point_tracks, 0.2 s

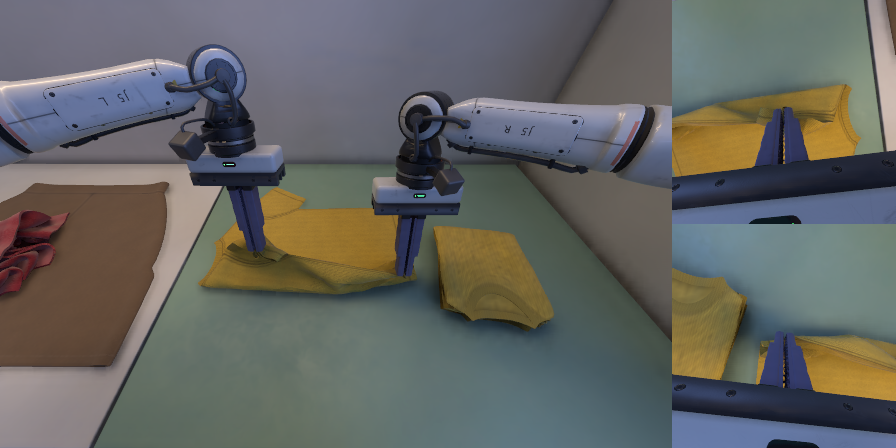R 124 80 480, 0 88 48, -100 0 0, 3. L -142 33 463, 3 85 53, -100 -2 8, 4. Base. Head 3 45. Camera 1260, 0 -71 -71
0: (411.6, 207.1, 0.423)
1: (408.9, 266.2, 0.480)
2: (396.3, 266.2, 0.480)
10: (240.0, 178.0, 0.399)
11: (248.6, 241.3, 0.464)
12: (261.5, 241.6, 0.462)
base: (0.000, 0.000, 0.000)
head: (0.053, 0.787)

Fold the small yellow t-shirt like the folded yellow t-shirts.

0: (408.8, 205.0, 0.436)
1: (406.1, 263.7, 0.491)
2: (395.5, 263.7, 0.491)
10: (245.9, 177.2, 0.424)
11: (253.8, 237.5, 0.488)
12: (264.0, 238.2, 0.486)
head: (0.053, 0.788)
